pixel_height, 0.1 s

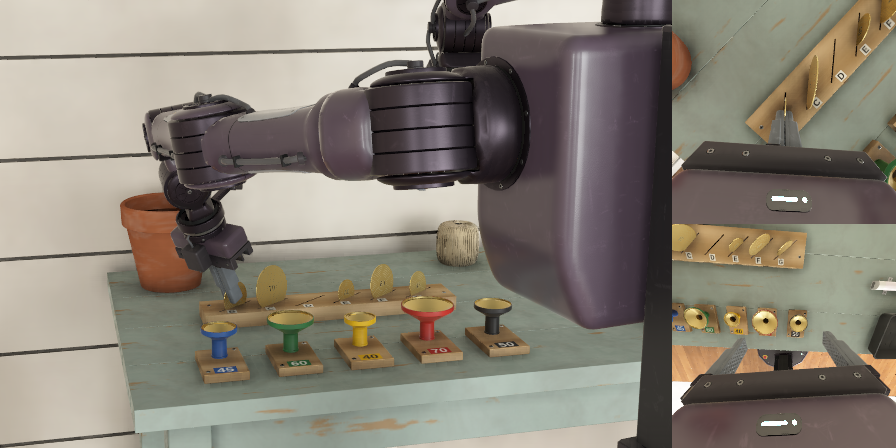R 171 310 1539, 0 100 0, 92 0 38, 110. L -156 499 1604, 26 90 34, 79 0 -61, 0. Camera 544, 0 24 97, 100 0 0

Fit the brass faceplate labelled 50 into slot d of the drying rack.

R457177234500500500500 L231290047500500500500
